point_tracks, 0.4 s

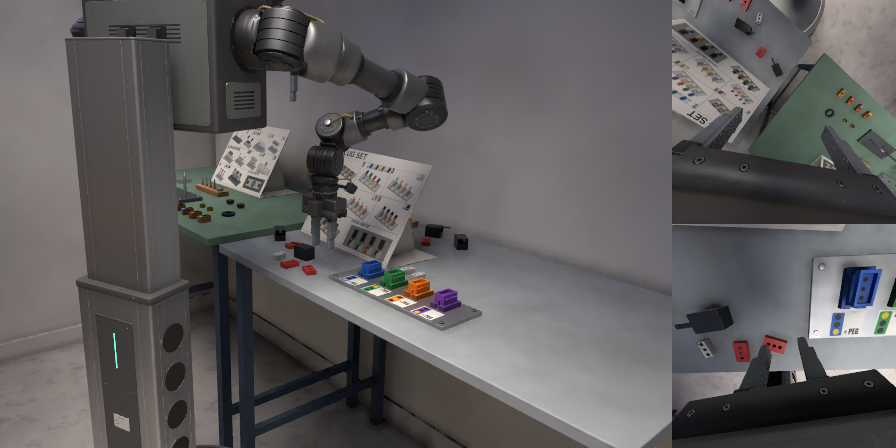R -32 47 1451, -3 96 26, 77 19 -61, 38. L -178 -378 1696, -2 97 26, -89 -14 44, 110. Base. Camera 503, 2 -97 -26
0: (323.4, 195.3, 1.419)
1: (313.8, 239.1, 1.469)
2: (331.0, 243.9, 1.433)
10: (274.6, 53.2, 1.665)
11: (256.7, 94.5, 1.725)
12: (293.5, 96.3, 1.667)
base: (0.000, 0.000, 0.000)

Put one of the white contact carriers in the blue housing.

0: (289.6, 190.2, 1.491)
1: (281.2, 232.3, 1.539)
2: (297.5, 236.5, 1.506)
10: (274.5, 53.2, 1.664)
11: (256.6, 94.5, 1.724)
12: (293.4, 96.3, 1.667)
